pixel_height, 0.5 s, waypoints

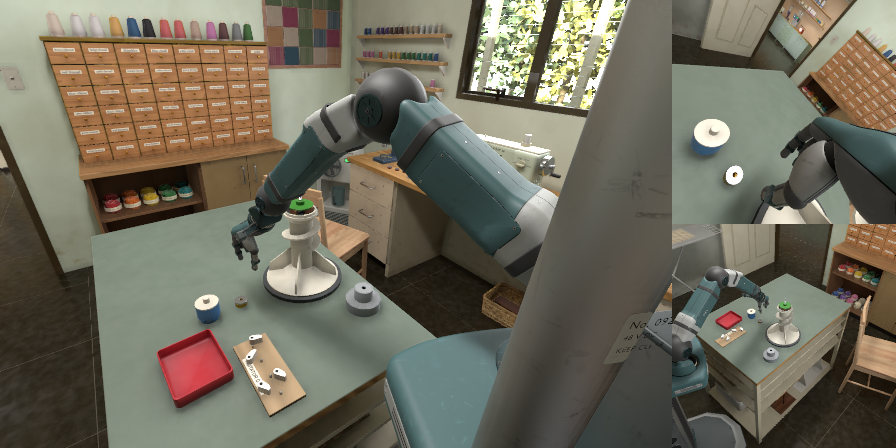R -223 499 741, -1 100 0, -73 -1 68, 30, tips 15 15 125, 15 78 126, 6 44 74. Base. Camera 635, 1 46 89, 100 -2 0

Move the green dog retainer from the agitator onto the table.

R280195287499519499500t500500500i500500500m500500500 B500500500
